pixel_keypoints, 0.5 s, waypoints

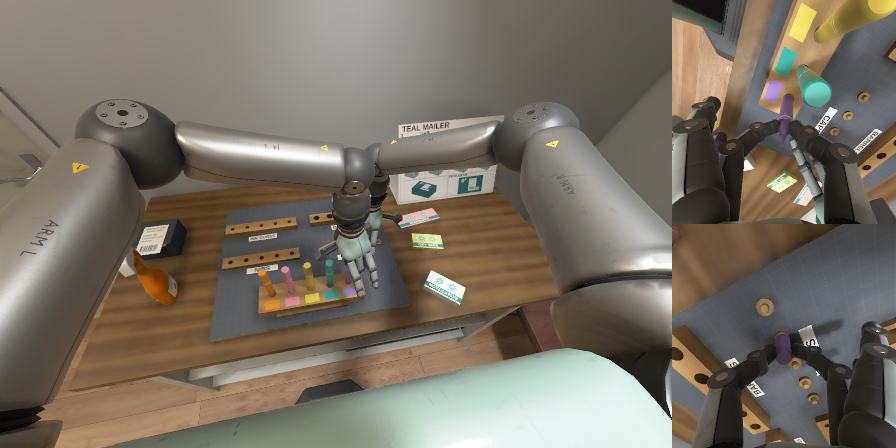R 98 45 803, -2 66 75, -17 74 -65, 13, tips 0 -17 144, 23 89 140, 0 14 146, -23 89 140. L 39 108 635, 4 67 74, -50 -63 59, 6, tips 0 13 143, 23 -77 145, 0 -11 145, -23 -77 146. Base. Camera 715, 0 -63 -78

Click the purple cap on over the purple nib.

R533481503529515497528521508t500513495i500496502m500480491r500496503 L514516499511555495515563503t500487495i500500500m500522490r500500500 B500500500
